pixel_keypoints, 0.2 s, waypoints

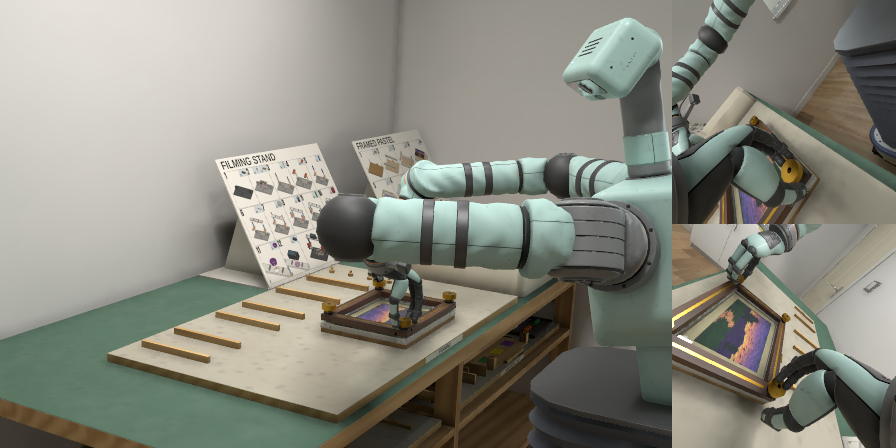R 101 99 1903, -5 98 20, -77 9 -63, 33, tips 13 16 105, 20 62 105, 6 62 105. L 117 164 1652, -4 98 21, -64 13 -75, 32, tips 13 -17 105, 20 -61 106, 5 -61 105. Base. Camera 560, 4 -98 -20

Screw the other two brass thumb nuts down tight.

R552492501560576503539582501t499500500i499498500m500506502 L569539500560643504572637497t500489500i500506500m500507500 B500500500
